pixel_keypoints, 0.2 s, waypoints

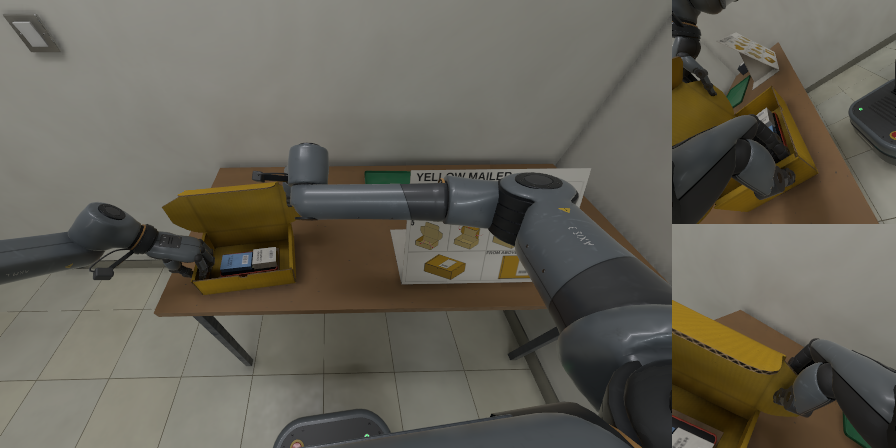R -120 -64 671, -23 63 74, -9 -77 63, 0, tips 17 39 123, 24 54 124, 6 51 124, -13 49 120. L -346 125 645, 0 67 74, -97 18 -16, 4, tips 16 -35 123, 24 -54 124, 6 -56 124, -14 -58 121. Base. Head -7 49. Camera 1377, 0 -66 -75

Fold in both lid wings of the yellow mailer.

R459406503454465502454457502t506533483i499482492m500488493r500495497 L339520519358565518364563515t505467485i498519491m500511495r500505498 B500500500
